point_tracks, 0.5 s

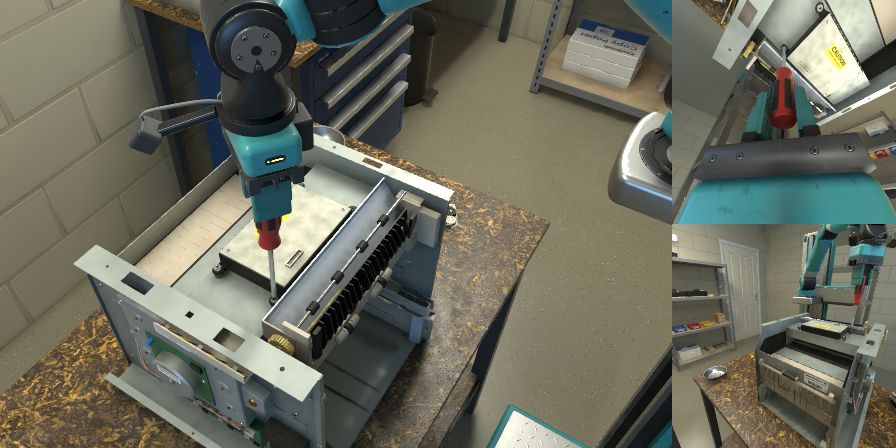R -71 -30 636, 0 68 74, -38 -68 63, 27. Camera 941, 0 -68 -73
0: (254.4, 96.1, 0.548)
1: (272.5, 209.2, 0.621)
2: (258.4, 179.1, 0.651)

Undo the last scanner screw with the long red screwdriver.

0: (251.4, 96.4, 0.552)
1: (280.7, 193.9, 0.640)
2: (244.5, 193.2, 0.641)
